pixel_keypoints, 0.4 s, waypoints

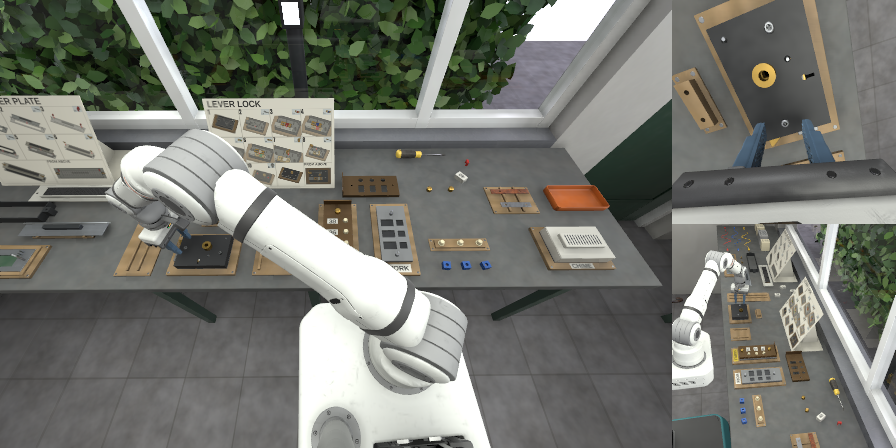R -456 56 765, -1 54 84, -22 82 -52, 42. Base. Camera 742, 0 -54 -84

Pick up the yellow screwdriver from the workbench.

R349466500370488504366518497 B500500500
